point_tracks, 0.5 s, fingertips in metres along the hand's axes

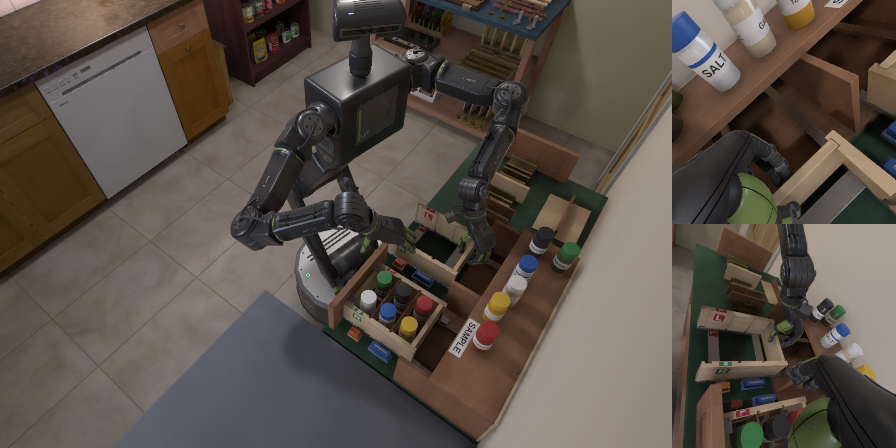R 129 56 1152, 1 60 80, 98 -18 12, 96, tips 15 -12 123, 21 106 124, 4 106 125, -13 107 122, -28 104 102. L 389 94 1323, -19 54 82, -64 -70 32, 23, tips 13 -28 124, 21 -66 125, 4 -66 125, -10 -40 66, -21 -39 60. Base. Camera 1213, -1 -61 -79
0: (389.1, 216.1, 1.057)
1: (363.2, 248.7, 1.145)
2: (406.3, 240.5, 1.159)
3 thumb: (0.015, -0.012, 0.123)
4 index: (0.021, 0.106, 0.124)
5 middle: (0.004, 0.106, 0.125)
6 ring: (-0.013, 0.107, 0.122)
7 little: (-0.028, 0.104, 0.102)
10: (484.2, 233.4, 1.225)
11: (460.3, 249.2, 1.330)
12: (470.9, 259.8, 1.316)
13 thumb: (0.013, -0.028, 0.124)
14 index: (0.021, -0.066, 0.125)
15 middle: (0.004, -0.066, 0.125)
16 ring: (-0.010, -0.040, 0.066)
17 little: (-0.021, -0.039, 0.060)
base: (0.000, 0.000, 0.000)

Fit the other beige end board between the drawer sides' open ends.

0: (389.0, 216.0, 1.057)
1: (363.2, 248.7, 1.145)
2: (406.3, 240.5, 1.159)
10: (490.2, 220.2, 1.200)
11: (465.4, 236.3, 1.308)
12: (477.2, 249.0, 1.291)
13 thumb: (0.015, -0.024, 0.125)
14 index: (0.024, -0.069, 0.126)
15 middle: (0.007, -0.069, 0.125)
